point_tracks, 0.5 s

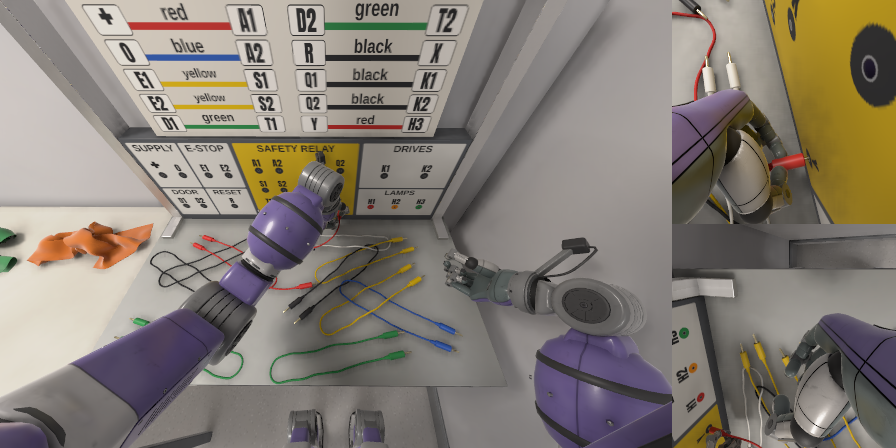R 227 74 478, -75 -39 54, 29 53 79, 12, tips 18 28 107, 18 66 107, 6 44 74, -10 40 66. L 15 -25 643, 62 8 78, 71 -48 -52, 0, tips 12 -36 106, 18 -56 109, 6 -46 63, -10 -44 56. Base. Head 0 52. Camera 1362, 0 -62 -79
0: (506.2, 288.6, 0.414)
1: (441.8, 254.7, 0.465)
2: (440.5, 260.8, 0.491)
3: (0.018, 0.028, 0.107)
4: (0.018, 0.066, 0.107)
5: (0.006, 0.044, 0.074)
6: (-0.010, 0.040, 0.066)
10: (310.4, 209.0, 0.550)
11: (342.7, 212.5, 0.638)
12: (337.6, 216.0, 0.648)
13: (0.012, -0.036, 0.106)
14: (0.018, -0.056, 0.109)
15: (0.006, -0.046, 0.063)
16: (-0.010, -0.044, 0.056)
base: (0.000, 0.000, 0.000)
head: (-0.001, 0.907)

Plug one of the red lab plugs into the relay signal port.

0: (506.0, 288.0, 0.415)
1: (441.7, 254.3, 0.467)
2: (440.4, 260.4, 0.492)
3: (0.018, 0.028, 0.106)
6: (-0.010, 0.040, 0.065)
10: (310.7, 205.7, 0.556)
11: (342.6, 209.4, 0.644)
12: (337.6, 212.8, 0.654)
13: (0.020, -0.056, 0.093)
14: (0.023, -0.036, 0.094)
15: (0.007, -0.046, 0.063)
